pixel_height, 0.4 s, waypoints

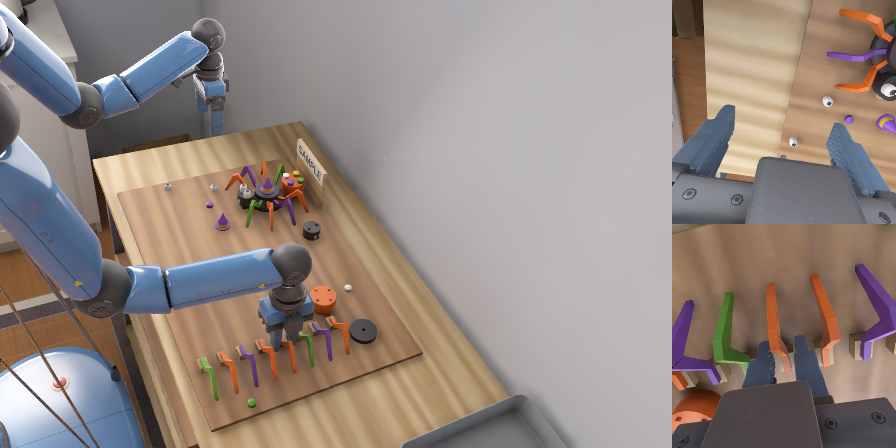R 19 1079 817, 0 100 0, -90 0 -44, 23. L -203 953 1379, 0 100 0, 46 0 -89, 94. Camera 1119, 8 67 73, 99 -12 0

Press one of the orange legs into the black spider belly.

R282339040499500500477 L209118166
